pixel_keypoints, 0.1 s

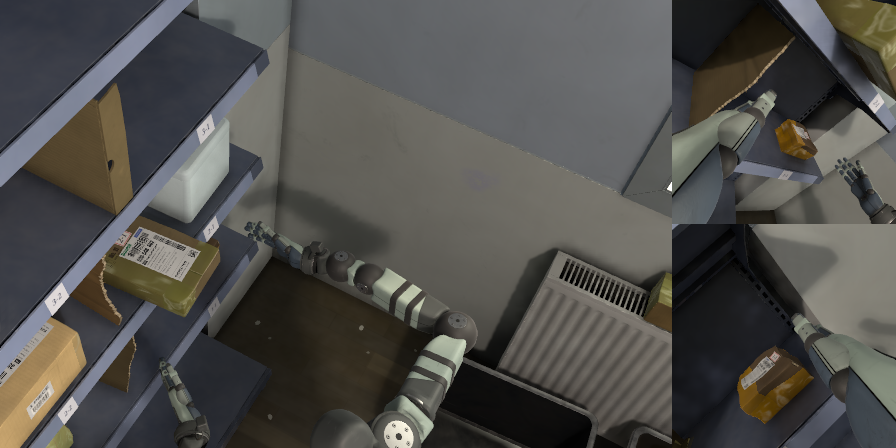R -187 67 1931, -94 27 -23, -35 -67 66, 25, tips 47 87 62, 23 120 81, 4 129 86, -15 121 82. L -257 285 1683, 47 -67 57, 88 33 -34, 25, tips 47 -87 62, 23 -121 81, 4 -129 86, -15 -121 82. Camera 1715, 10 -60 -80

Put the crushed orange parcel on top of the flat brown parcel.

R452514517405546518400526517t499500500i500500500m500499501r501500500 L332792519377727518358713518t500500500i500500500m500500500r500499499
